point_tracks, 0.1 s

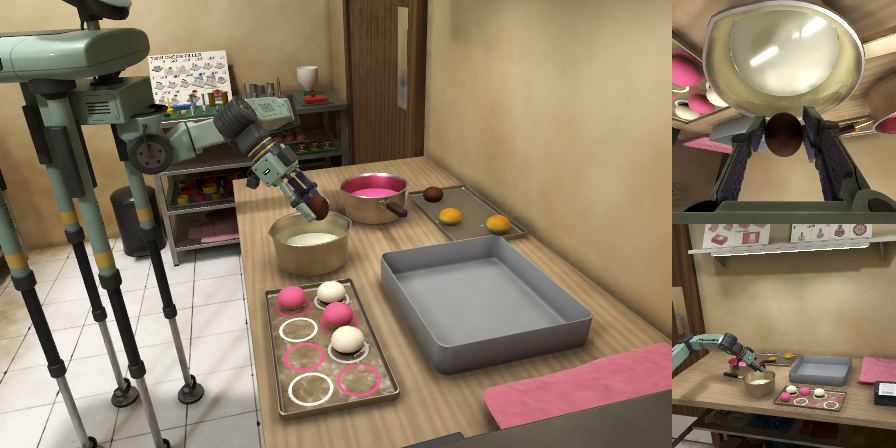R -50 -34 1063, 65 75 14, 31 -42 85, 47. Base. Camera 556, -5 -90 -43
0: (274.5, 164.3, 1.046)
1: (306.0, 213.5, 1.034)
2: (316.9, 201.2, 1.091)
base: (0.000, 0.000, 0.000)

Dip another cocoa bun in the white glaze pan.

0: (276.1, 175.4, 1.057)
1: (308.6, 223.1, 1.043)
2: (319.2, 210.7, 1.099)
